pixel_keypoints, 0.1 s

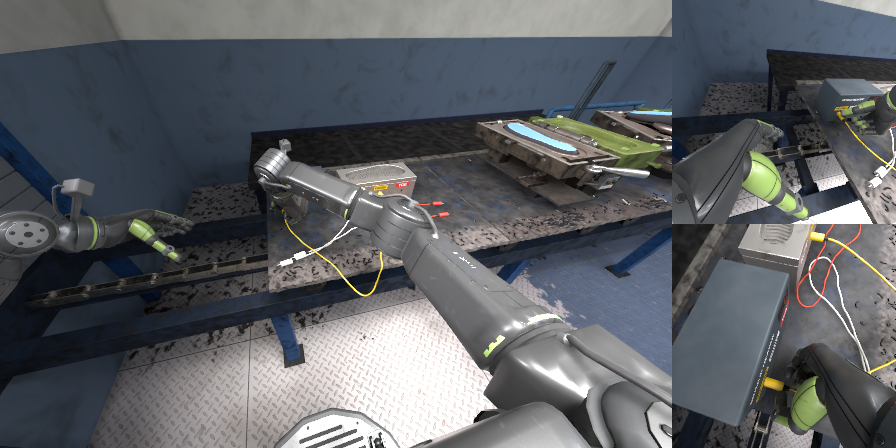R -159 -37 687, -57 33 75, 82 31 49, 9, tips 17 30 107, 18 65 108, 7 44 74, -10 41 64, -21 39 57. L -356 35 518, 66 47 59, 29 57 -77, 96, tips 15 12 123, 21 -106 124, 4 -106 125, -13 -107 122, -28 -104 102. Base. Camera 474, 0 -75 -67

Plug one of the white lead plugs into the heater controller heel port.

R469456477444479470456484481t500499500i500500501m500500500r500500501l500500502 L283483499340546500352500500 B500500500
